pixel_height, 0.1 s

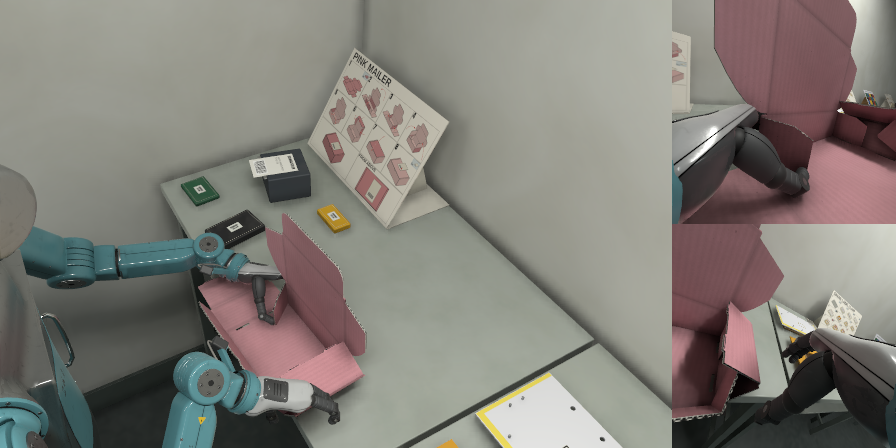R -53 951 584, 20 97 14, 98 -20 -1, 86, tips 15 -4 125, 21 97 125, 4 98 125. L -97 1019 867, 43 54 -73, -90 34 -28, 57, tips 22 -12 120, 21 -84 125, 4 -84 125. Base. Camera 1037, 0 66 75, 100 0 0

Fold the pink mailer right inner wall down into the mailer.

R302414085500500500501t499499500i500500500m500499499 L287317002506500498508t469509496i499501499m500500500 B500500500
